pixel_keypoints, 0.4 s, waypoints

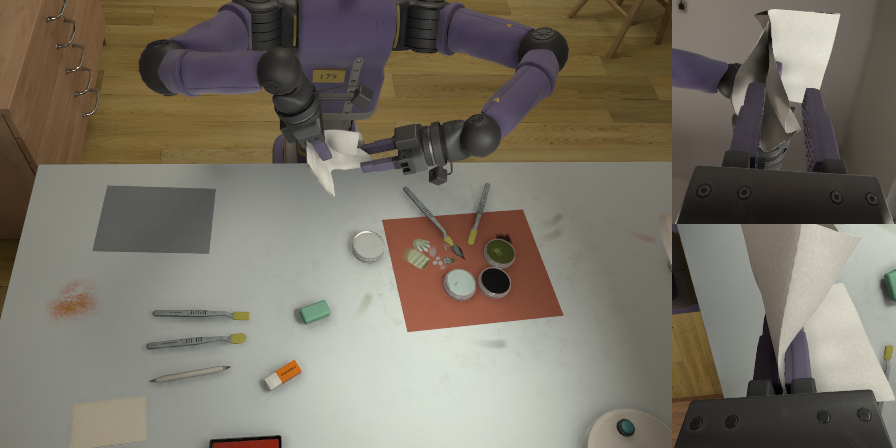R -19 -120 962, 34 53 78, 9 80 -59, 2. L 53 -108 954, -94 15 30, -4 83 -55, 26. Camera 958, 9 -55 -83

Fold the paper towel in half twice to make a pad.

R459314500487384498488396501 L604379501531406508532393493
